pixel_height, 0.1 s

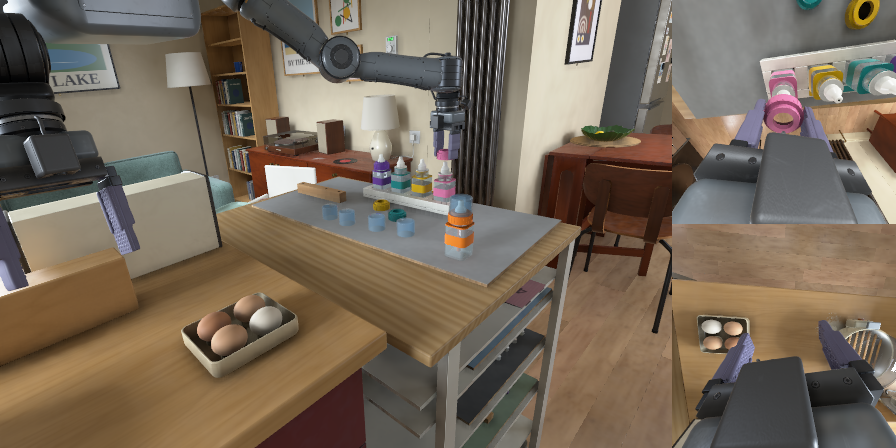R -274 157 351, 23 94 -25, -55 -9 -83, 94. L 309 253 1145, 0 100 0, -44 0 90, 52. Base. Camera 436, -3 37 93, 100 7 0

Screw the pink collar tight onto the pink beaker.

R076256279 L445155176503500497494
